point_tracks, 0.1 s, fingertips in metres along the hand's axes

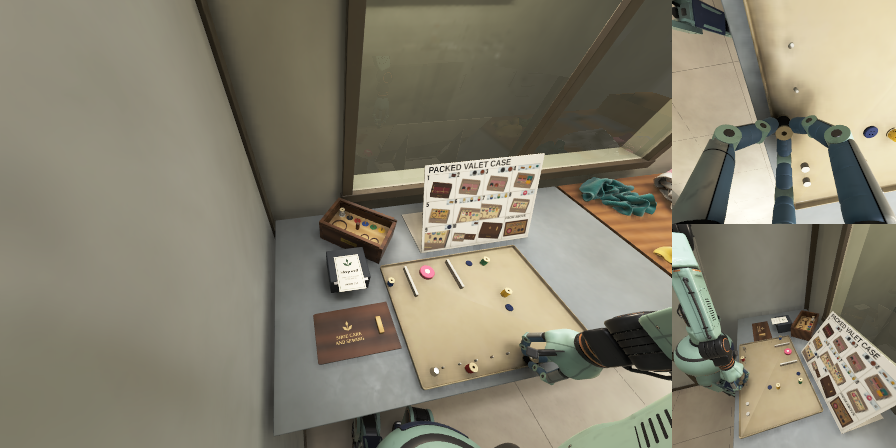R 489 331 551, -1 59 81, 49 -70 52, 14, tips 0 -16 146, 14 7 146, -12 7 147. Base. Camera 665, 0 -66 -75
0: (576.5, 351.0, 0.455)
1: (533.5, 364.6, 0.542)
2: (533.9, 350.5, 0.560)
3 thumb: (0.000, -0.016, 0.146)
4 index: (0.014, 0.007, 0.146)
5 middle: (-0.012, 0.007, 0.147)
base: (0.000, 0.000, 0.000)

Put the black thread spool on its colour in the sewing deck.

0: (585.1, 348.1, 0.438)
1: (539.4, 359.5, 0.530)
2: (539.5, 351.1, 0.540)
3 thumb: (0.000, -0.008, 0.143)
4 index: (0.003, 0.002, 0.140)
5 middle: (-0.001, 0.000, 0.140)
